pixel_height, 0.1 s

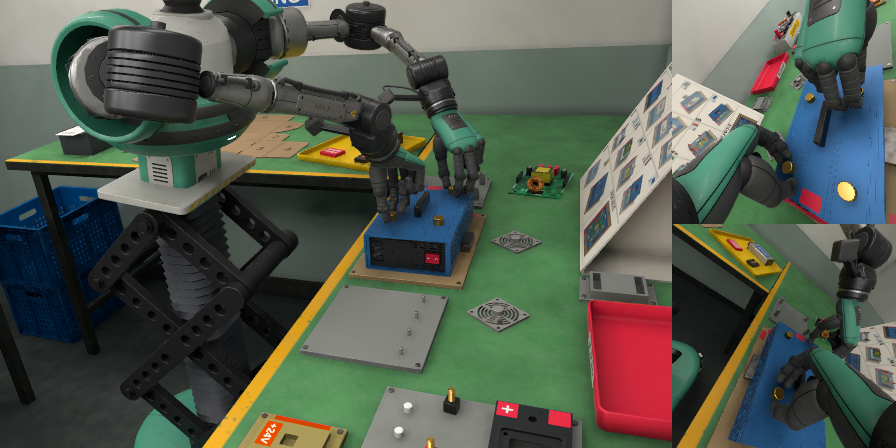R 64 400 937, 0 100 -1, 51 1 86, 27, tips 15 26 124, 23 68 125, 6 67 125, -10 40 65, -22 40 57. L 188 403 1039, 1 100 2, -42 -1 91, 27, tips 15 -25 124, 23 -68 126, 6 -68 125, -10 -40 65, -22 -40 57. Base. Camera 492, -3 41 91, 100 8 0

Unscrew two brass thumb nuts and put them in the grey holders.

R391209091500532500501t500500500i500500500m500500500r500500501l500500501 L453185088499532501499t500500500i500501500m500500500r500500500l500500501 B500500500
